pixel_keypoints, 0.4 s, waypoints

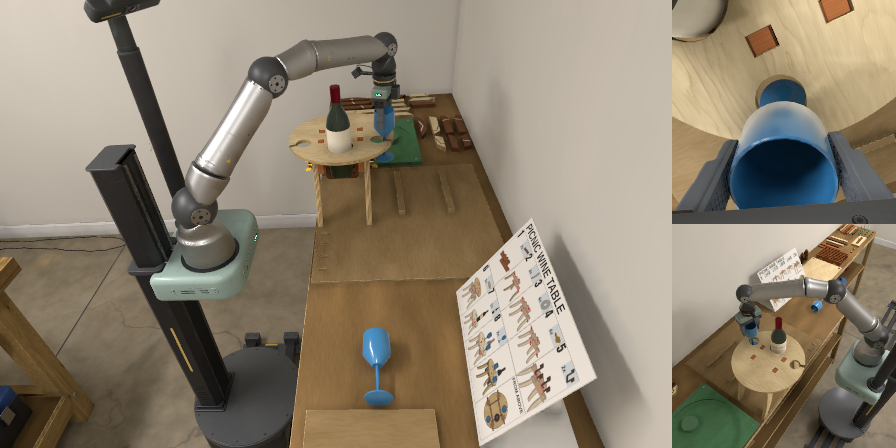R 151 -321 1367, 8 78 62, 36 -60 71, 67. Base. Camera 929, -8 -78 -62

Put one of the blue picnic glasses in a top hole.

R540296512537359514544343509 B500500500
